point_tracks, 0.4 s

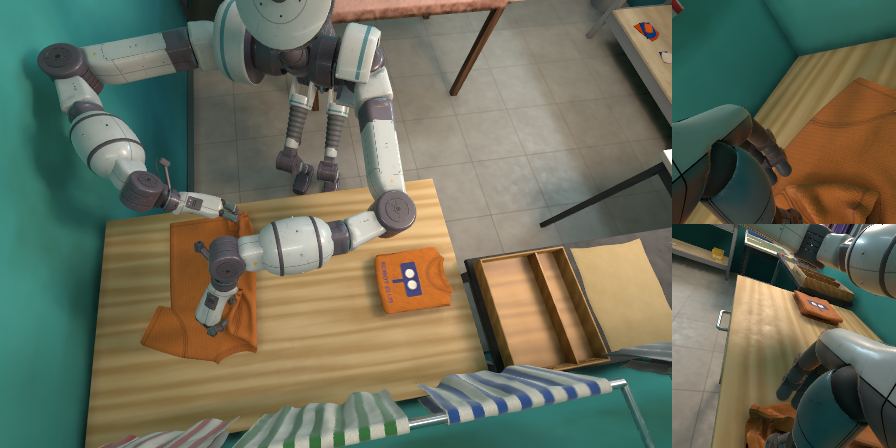R -367 -39 997, 13 19 97, 96 22 -17, 40, tips 21 28 153, 30 88 154, 6 88 154. L -327 254 888, 1 38 92, 43 -84 34, 40, tips 21 -28 153, 30 -88 155, 6 -88 155. Base. Camera 1814, 3 -33 -94
0: (203.5, 201.7, 0.880)
1: (215.3, 209.2, 1.002)
2: (231.7, 213.1, 0.992)
3: (0.021, 0.028, 0.153)
4: (0.030, 0.088, 0.154)
5: (0.006, 0.088, 0.154)
10: (207.3, 304.2, 0.778)
11: (229.3, 300.3, 0.899)
12: (217.9, 319.3, 0.878)
13: (0.021, -0.028, 0.153)
14: (0.030, -0.088, 0.155)
15: (0.006, -0.088, 0.155)
base: (0.000, 0.000, 0.000)

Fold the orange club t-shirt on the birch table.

0: (214.5, 197.3, 0.884)
1: (220.8, 209.4, 1.001)
2: (238.8, 209.9, 0.998)
10: (220.4, 302.1, 0.785)
11: (240.3, 297.9, 0.906)
12: (227.8, 315.8, 0.887)
13: (0.022, -0.028, 0.153)
14: (0.030, -0.088, 0.154)
